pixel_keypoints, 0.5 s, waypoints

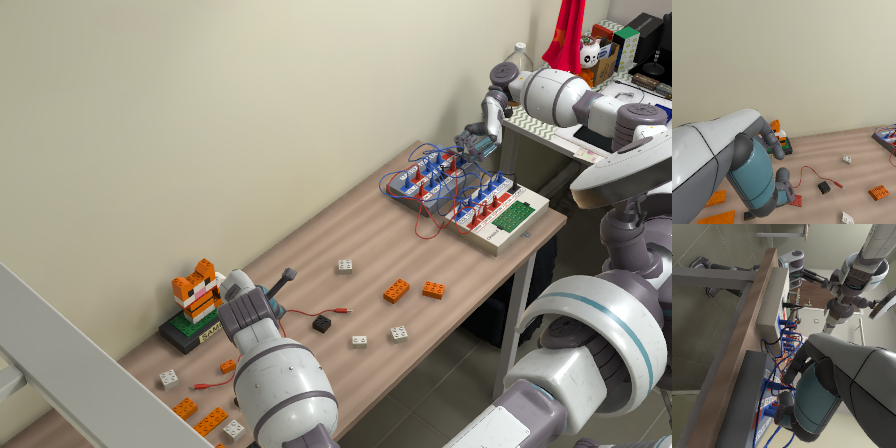R 335 -191 2379, -82 55 12, 28 59 -76, 4, tips 23 41 133, 26 76 135, 9 54 90. L -133 154 1719, 40 30 87, 74 45 -50, 6, tips 24 -40 133, 26 -77 135, 9 -55 93. Camera 1560, -1 -73 -68

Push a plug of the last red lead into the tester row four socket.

R659355500621387501625397499t501498500i500502500m500500503 L402594500437621500426609501t500501500i500500500m500500500
